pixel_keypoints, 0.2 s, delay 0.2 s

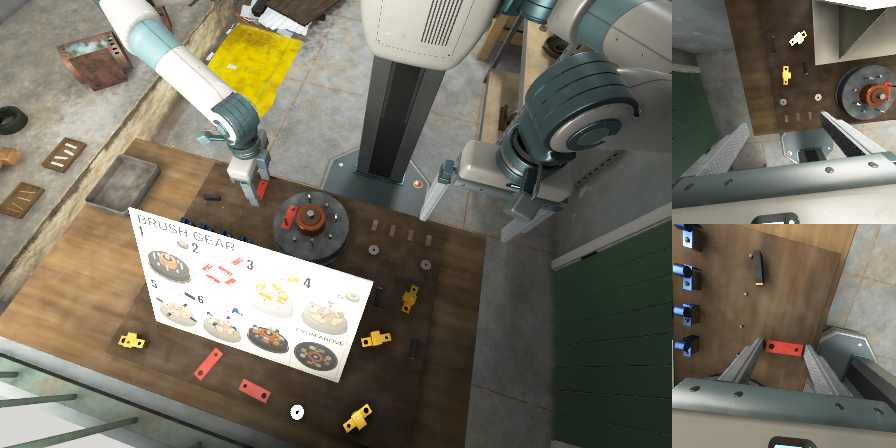R -202 -94 837, -3 43 90, 21 -88 43, 73. L 221 -3 531, -3 43 90, -96 -26 9, 128. Base. Camera 746, 3 -43 -90

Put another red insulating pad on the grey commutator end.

R414403494419462500428428490 L664439500585479500672513500
